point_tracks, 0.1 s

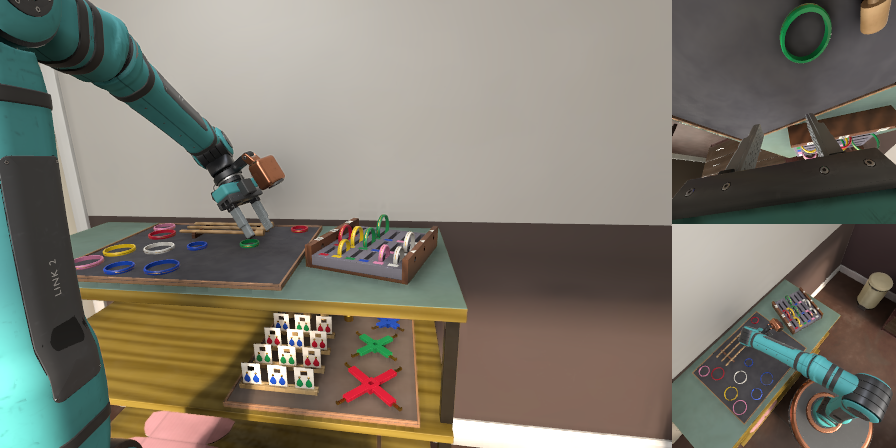R -186 10 883, 51 86 -2, 46 -25 85, 60. Camera 314, -3 -96 -27
0: (232.1, 184.4, 0.886)
1: (246.3, 231.8, 0.849)
2: (267.7, 223.1, 0.917)

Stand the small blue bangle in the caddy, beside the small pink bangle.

0: (203.5, 188.9, 0.920)
1: (219.1, 231.6, 0.875)
2: (241.9, 223.2, 0.943)
